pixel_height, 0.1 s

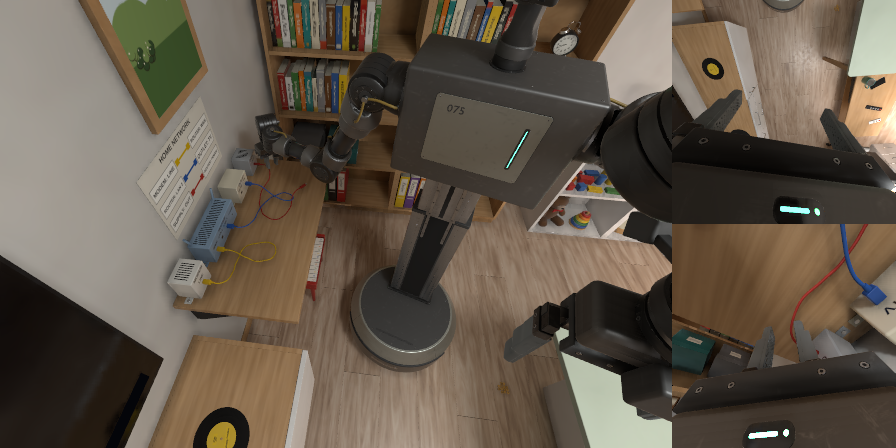R -275 895 1026, -8 99 8, -78 -1 -63, 28. L 238 333 71, 0 100 0, 91 0 -42, 110. Base. Camera 969, 0 79 62, 100 0 0

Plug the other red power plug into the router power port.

R277165070500533500500 L579375636 B500500500
